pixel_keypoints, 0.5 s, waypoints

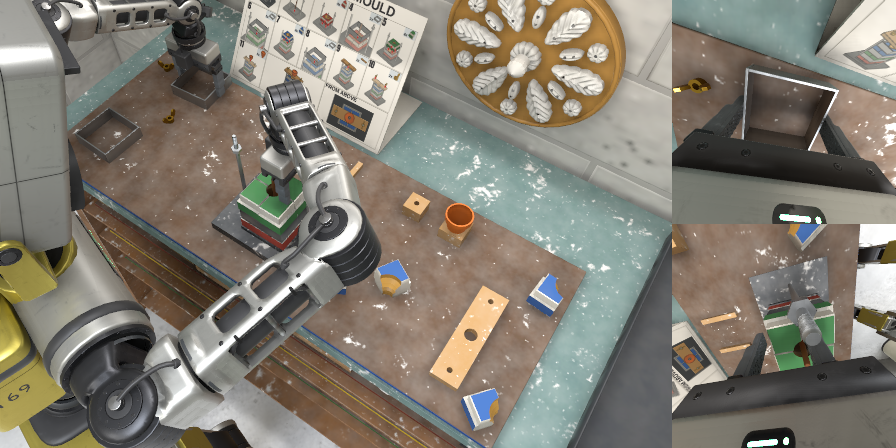R -73 -69 1101, 0 55 84, -57 69 -45, 52. L -309 -327 1409, 0 54 84, 86 43 -27, 97. Base. Camera 1893, 0 -54 -84

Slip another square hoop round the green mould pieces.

R459343439475396445449436444 L355209454385288458348261457 B500500500
